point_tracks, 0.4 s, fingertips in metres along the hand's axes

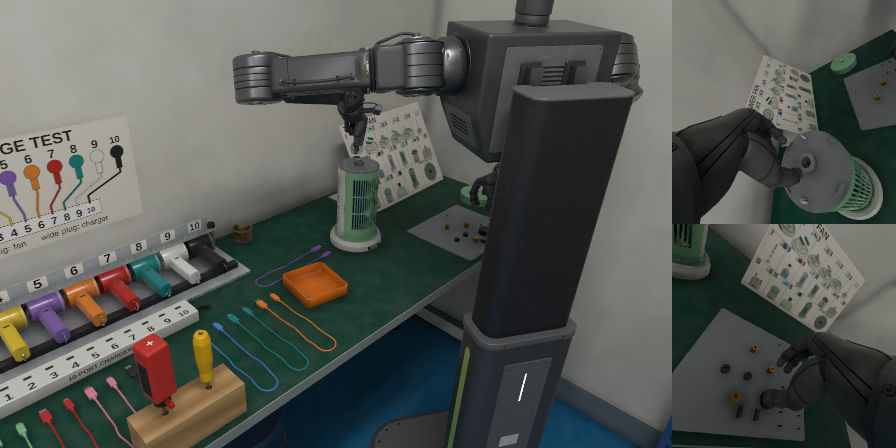R 421 -54 1515, -2 88 47, -44 -44 79, 31, tips 12 18 104, 20 61 105, 5 61 105, -8 34 55, -19 34 49. L 62 -214 1415, -1 87 49, -27 47 -84, 23, tips 13 -15 104, 13 -65 105, 6 -37 62, -8 -34 54, -18 -32 49. Base. Camera 1582, 2 -88 -48
0: (486.6, 165.7, 1.458)
1: (485.9, 207.9, 1.495)
2: (474.4, 200.8, 1.535)
3 thumb: (0.012, 0.018, 0.104)
4 index: (0.020, 0.061, 0.105)
5 middle: (0.005, 0.061, 0.105)
6 ring: (-0.008, 0.034, 0.055)
7 little: (-0.019, 0.034, 0.049)
10: (359.4, 100.3, 1.356)
11: (356.1, 146.9, 1.396)
12: (359.8, 141.4, 1.433)
13 thumb: (0.013, -0.015, 0.104)
14 index: (0.013, -0.065, 0.105)
15 middle: (0.006, -0.037, 0.062)
16 ring: (-0.008, -0.034, 0.054)
17 little: (-0.018, -0.032, 0.049)
base: (0.000, 0.000, 0.000)

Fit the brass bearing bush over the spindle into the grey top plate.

0: (483.2, 185.2, 1.459)
1: (482.7, 226.9, 1.496)
2: (471.1, 219.2, 1.536)
3 thumb: (0.013, 0.017, 0.104)
7 little: (-0.018, 0.034, 0.049)
10: (359.5, 99.8, 1.356)
11: (356.3, 146.3, 1.396)
12: (360.0, 140.9, 1.432)
13 thumb: (0.012, -0.015, 0.104)
14 index: (0.013, -0.064, 0.105)
16 ring: (-0.008, -0.033, 0.055)
17 little: (-0.017, -0.032, 0.049)
